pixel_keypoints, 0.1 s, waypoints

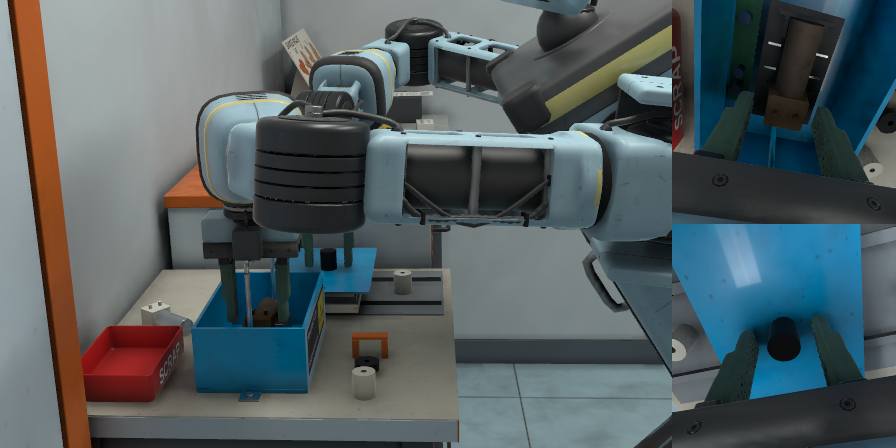R -11 49 1417, 3 96 27, -100 0 10, 46. L -94 104 1168, 4 96 27, 99 -2 -10, 50. Base. Camera 1290, -4 -96 -27

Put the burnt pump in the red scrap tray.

R489427500 L416494502450636503394637503 B499500500
